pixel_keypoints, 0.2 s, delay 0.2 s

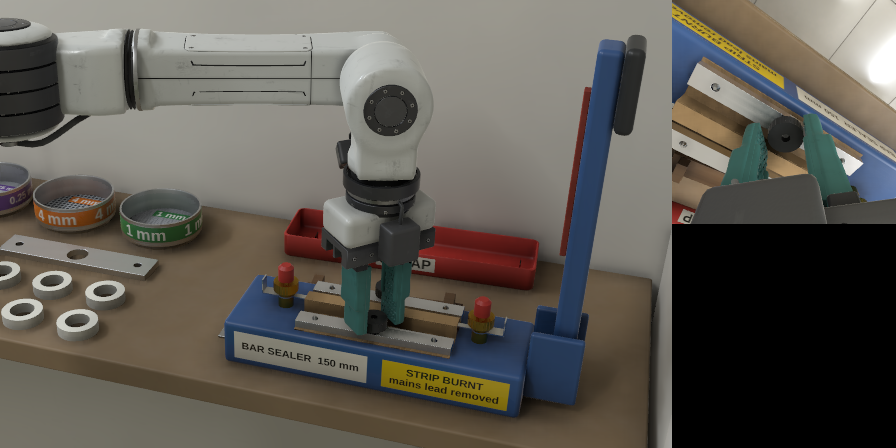R 37 85 976, -3 88 48, -87 21 -44, 31. Camera 618, 3 -88 -48

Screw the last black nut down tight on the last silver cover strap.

R542466500539609511533652489
